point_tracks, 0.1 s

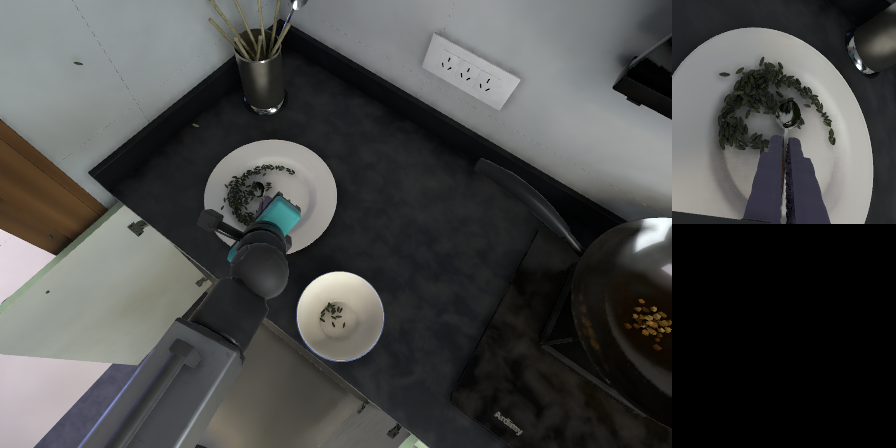R -135 -37 702, -14 -36 92, 67 -72 -19, 5. Camera 676, 7 -40 -91
0: (264.1, 227.2, 0.591)
1: (262.7, 209.0, 0.704)
2: (270.7, 199.7, 0.700)

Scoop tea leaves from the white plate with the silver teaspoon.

0: (251.2, 233.8, 0.586)
1: (252.7, 213.7, 0.698)
2: (259.1, 206.3, 0.695)
